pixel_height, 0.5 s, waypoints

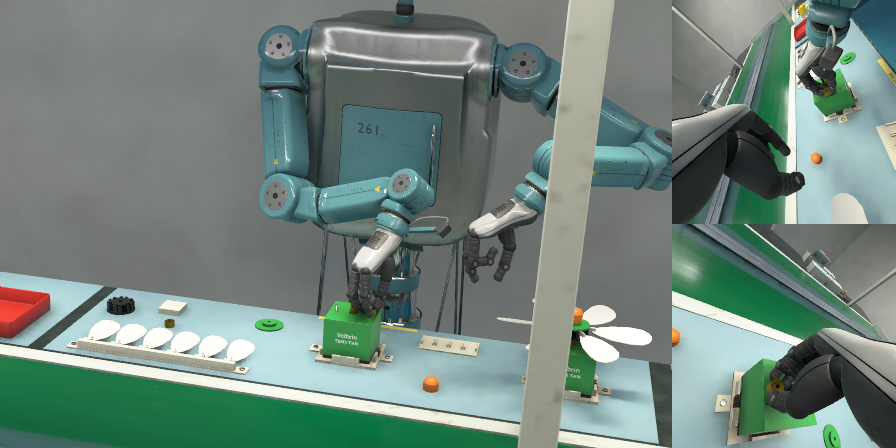R 96 708 1701, 0 100 -1, -72 -1 -69, 13, tips 15 32 124, 25 60 126, 6 59 125. L 286 607 1617, 0 100 -1, 97 0 25, 16, tips 15 -25 124, 16 -68 125, 7 -44 74. Base. Camera 810, 1 31 95, 100 -5 0

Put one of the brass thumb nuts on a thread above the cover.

R370305102501389501506t500498500i500504499m500504499 L486273203500500500499t500500500i500500500m500500500
